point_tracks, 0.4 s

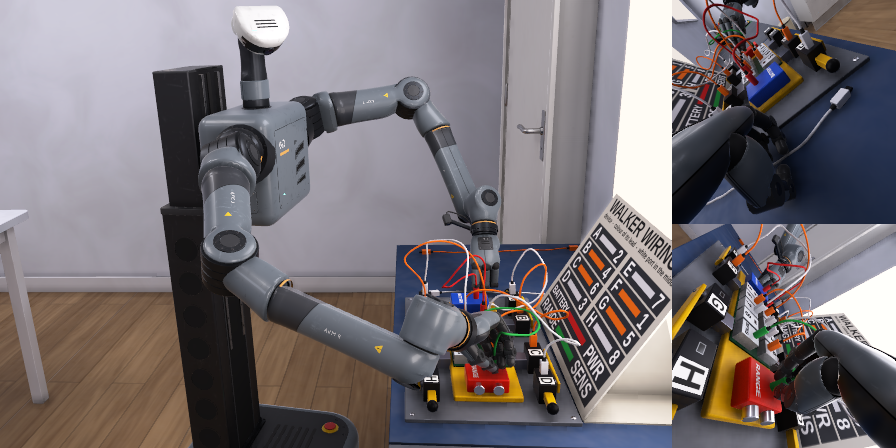R 266 237 1067, 51 78 35, 40 -58 71, 0, tips 17 42 122, 25 62 125, 6 51 123, -13 51 121. L 342 163 1512, 5 95 29, 11 -30 95, 3, tips 17 -32 107, 25 -60 109, 6 -44 75, -13 -40 67. Base. Camera 623, -5 -95 -30
0: (460.7, 311.0, 1.025)
1: (490.7, 367.4, 1.060)
2: (493.4, 358.7, 1.074)
3: (0.017, 0.042, 0.122)
4: (0.025, 0.062, 0.125)
5: (0.006, 0.051, 0.123)
6: (-0.013, 0.051, 0.121)
10: (478.7, 243.7, 1.476)
11: (477.1, 289.0, 1.523)
12: (478.1, 292.9, 1.501)
13: (0.017, -0.032, 0.107)
14: (0.025, -0.060, 0.109)
15: (0.006, -0.044, 0.075)
16: (-0.013, -0.040, 0.067)
base: (0.000, 0.000, 0.000)

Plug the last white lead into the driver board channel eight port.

0: (461.1, 312.3, 1.025)
1: (491.1, 368.9, 1.059)
2: (493.9, 360.0, 1.074)
3: (0.026, 0.071, 0.106)
4: (0.023, 0.030, 0.109)
5: (0.006, 0.045, 0.120)
10: (478.8, 244.2, 1.477)
11: (477.2, 289.7, 1.521)
12: (478.1, 293.1, 1.502)
13: (0.017, -0.037, 0.107)
14: (0.024, -0.055, 0.109)
16: (-0.013, -0.041, 0.067)
